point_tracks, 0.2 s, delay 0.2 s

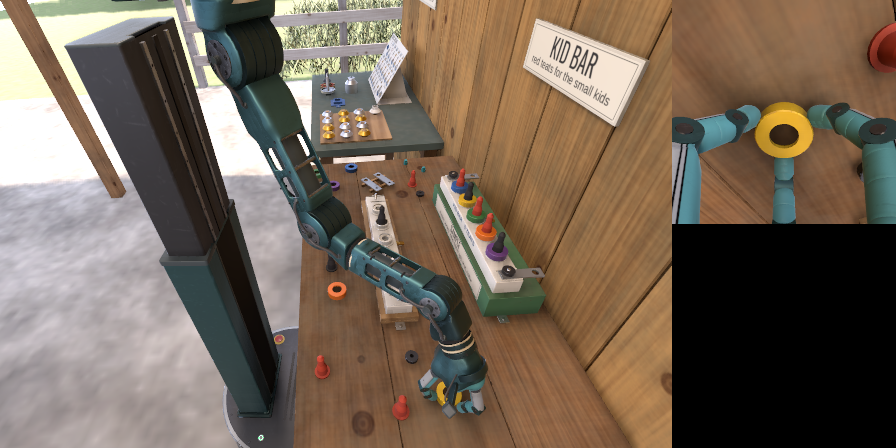R 230 342 714, 5 77 64, -57 -50 65, 46, tips 0 -32 153, 27 16 153, -27 16 153. Base. Camera 747, -5 -77 -64
0: (458.6, 361.0, 0.637)
1: (461.4, 405.3, 0.692)
2: (436.0, 378.7, 0.735)
3: (0.000, -0.032, 0.153)
4: (0.027, 0.016, 0.153)
5: (-0.027, 0.016, 0.153)
base: (0.000, 0.000, 0.000)

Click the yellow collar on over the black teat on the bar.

0: (461.8, 338.5, 0.609)
1: (460.5, 382.5, 0.670)
2: (441.5, 363.8, 0.701)
3: (0.000, 0.009, 0.128)
4: (-0.020, -0.012, 0.113)
5: (0.020, -0.011, 0.114)
